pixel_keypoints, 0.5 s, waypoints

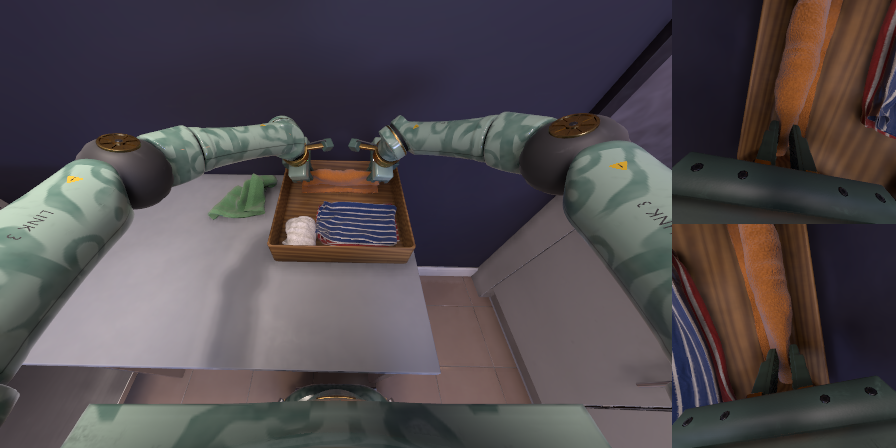R 108 -156 701, -15 17 97, 0 -99 17, 17. L -83 -157 703, 15 17 97, -1 99 -17, 16. Base. Head 0 52. Camera 1337, 0 -62 -79

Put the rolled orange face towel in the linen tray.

R544407556531435549531423545 L463407554474435548474423545 B500500500 E501500
